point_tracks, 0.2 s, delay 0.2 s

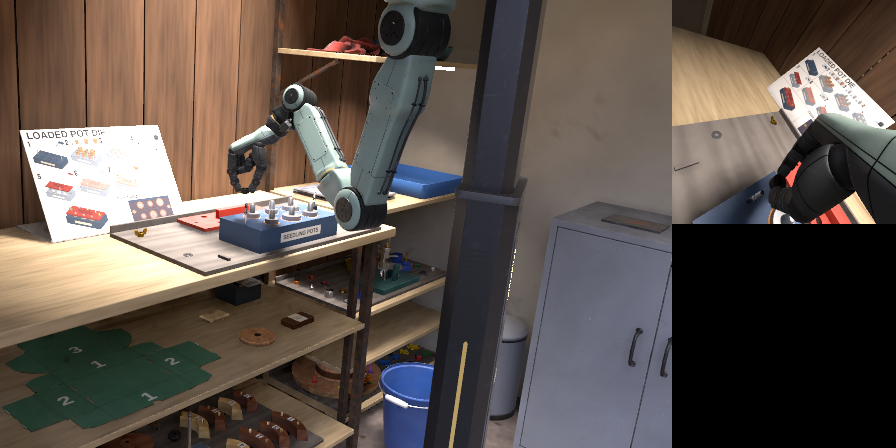R -235 -99 1705, -9 96 26, -99 -12 11, 6, tips 20 39 148, 21 75 150, 8 54 76, -13 52 67. Base. Camera 528, 8 -96 -25
0: (246.7, 138.7, 1.674)
1: (249.2, 185.4, 1.704)
2: (239.5, 184.2, 1.707)
3: (0.020, 0.039, 0.148)
4: (0.021, 0.075, 0.150)
5: (0.008, 0.054, 0.076)
6: (-0.013, 0.052, 0.067)
base: (0.000, 0.000, 0.000)

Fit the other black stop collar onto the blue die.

0: (248.2, 145.6, 1.672)
1: (249.9, 192.1, 1.701)
2: (242.5, 191.2, 1.705)
3: (0.020, 0.046, 0.146)
4: (0.022, 0.067, 0.148)
base: (0.000, 0.000, -0.001)
